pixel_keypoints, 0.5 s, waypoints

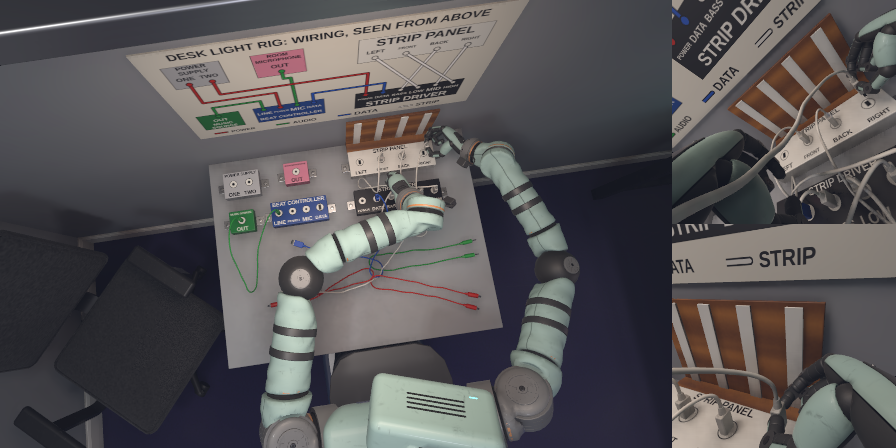R 242 -212 1130, -71 21 67, -14 -98 16, 4, tips 15 27 91, 15 49 92, 5 38 52. L 152 -81 1055, 1 17 99, 47 87 -15, 11, tips 14 -23 91, 14 -57 91, 5 -36 62. Base. Camera 1150, -2 -17 -99

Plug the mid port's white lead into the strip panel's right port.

R628368519586393513586384511t500507497i502493496m500500500 L566431500561457501557445499t501500500i500501500m500500500 B500500500
